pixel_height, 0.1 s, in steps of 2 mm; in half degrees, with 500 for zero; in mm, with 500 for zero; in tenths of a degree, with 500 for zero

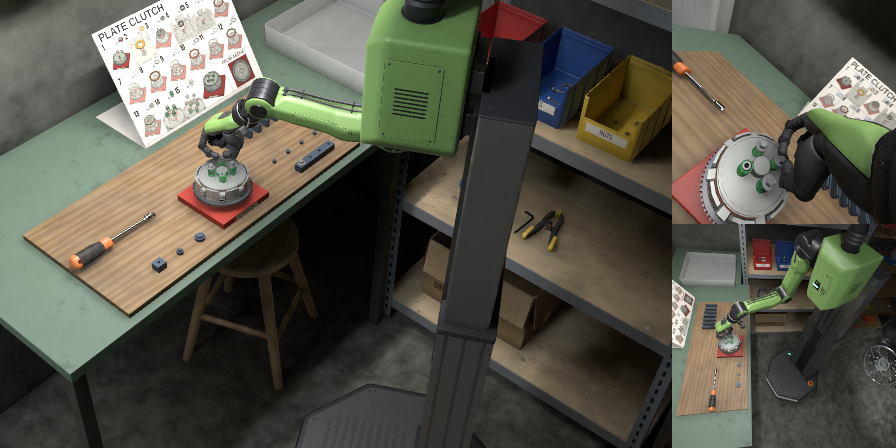R -210 1353 1636, 0 100 0, -88 0 47, 0, tips 12 37 106, 25 54 109, 7 44 70, -10 41 62. Base. Camera 2317, 3 69 73, 100 -4 0

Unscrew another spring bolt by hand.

R221157481500500500500t497499500i502501500m500500499r500500500 B500500500
